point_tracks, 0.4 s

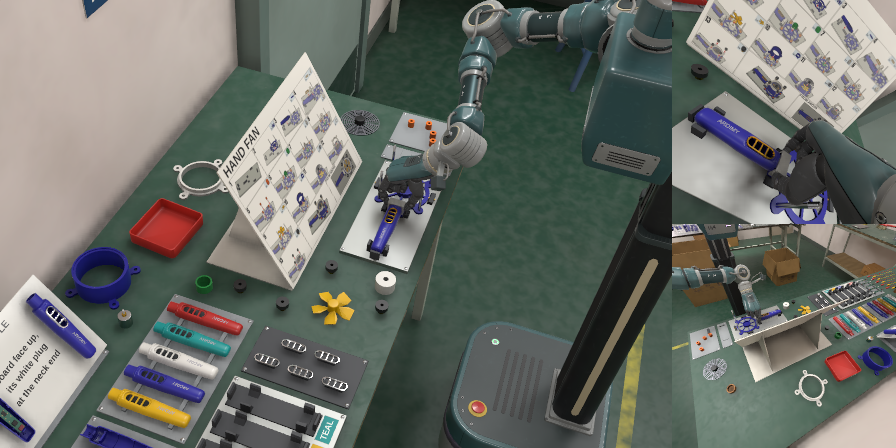R 136 -44 1689, -7 69 72, -93 -30 20, 15, tips 15 29 123, 14 72 124, 6 45 63, -10 43 56, -22 41 51. Base. Camera 1963, 5 -69 -72
0: (404.8, 161.7, 1.603)
1: (405.0, 205.3, 1.686)
2: (389.9, 200.5, 1.693)
3: (0.015, 0.029, 0.123)
4: (0.014, 0.072, 0.124)
5: (0.006, 0.045, 0.063)
6: (-0.010, 0.043, 0.056)
7: (-0.022, 0.041, 0.051)
base: (0.000, 0.000, 0.000)

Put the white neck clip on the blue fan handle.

0: (402.6, 160.3, 1.603)
1: (400.4, 202.8, 1.687)
2: (391.5, 200.1, 1.692)
3: (0.022, 0.073, 0.099)
4: (0.025, 0.022, 0.097)
7: (-0.021, 0.041, 0.051)
